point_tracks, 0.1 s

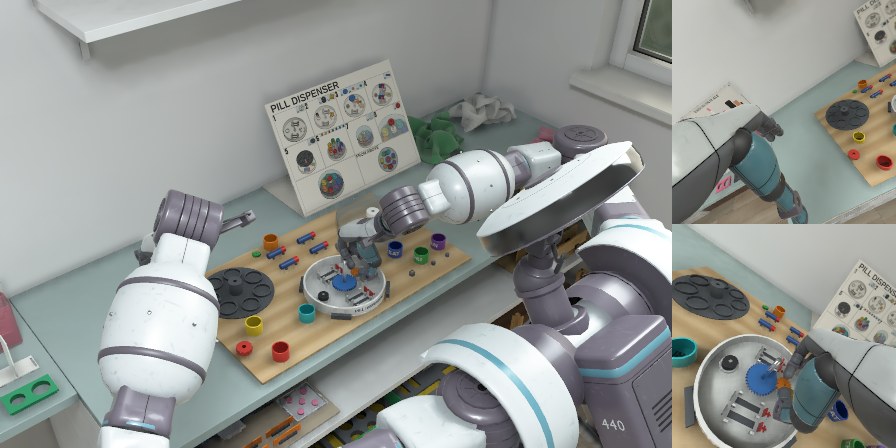R 48 106 1724, 0 81 59, -62 -46 64, 7, tips 24 38 134, 26 76 136, 9 54 84. L -267 117 1289, 0 80 59, 65 45 -61, 119, tips 22 14 152, 30 -130 154, 6 -130 154. Base. Camera 1147, 0 -80 -59
0: (357.4, 227.3, 1.653)
1: (360.2, 273.0, 1.715)
2: (352.7, 267.1, 1.732)
3: (0.024, 0.038, 0.134)
4: (0.026, 0.076, 0.136)
5: (0.009, 0.054, 0.084)
10: (167.8, 236.0, 1.218)
11: (199.3, 313.9, 1.247)
12: (156.4, 272.2, 1.332)
13: (0.022, 0.014, 0.152)
14: (0.030, -0.130, 0.154)
15: (0.006, -0.130, 0.154)
base: (0.000, 0.000, 0.000)

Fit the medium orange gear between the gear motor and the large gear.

0: (358.8, 228.9, 1.650)
1: (360.0, 272.8, 1.718)
2: (354.4, 268.1, 1.730)
3: (0.025, 0.041, 0.132)
4: (0.027, 0.073, 0.134)
5: (0.009, 0.055, 0.083)
